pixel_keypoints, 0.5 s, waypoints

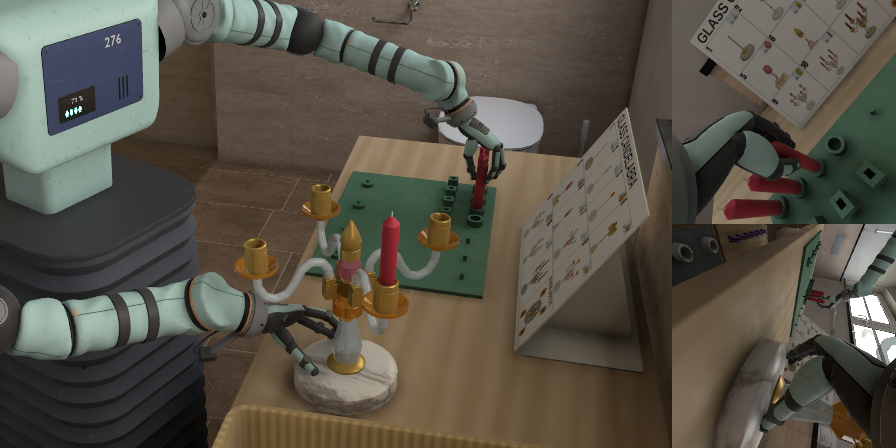R -18 189 1286, 73 68 1, 44 -49 75, 79, tips 3 -6 103, 13 87 105, 3 84 106. L 281 -93 1707, -3 88 48, -95 -17 26, 13, tips 13 -27 104, 20 -51 105, 5 -53 105. Base. Camera 818, 2 -88 -48

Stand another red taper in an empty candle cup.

R428613502471727503501670500t510502502i505496502m500500500 L652317489640404488650406490t501490497i499506498m500505498 B500500500
